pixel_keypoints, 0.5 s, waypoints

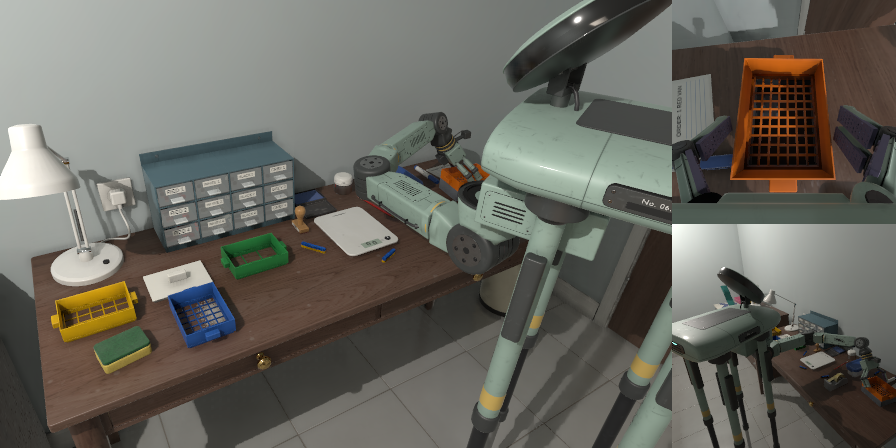R 435 -170 1619, 56 56 61, 37 49 -79, 120. Base. Camera 770, 3 -85 -53

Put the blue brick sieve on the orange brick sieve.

R604363448607388453633413450 B500500500
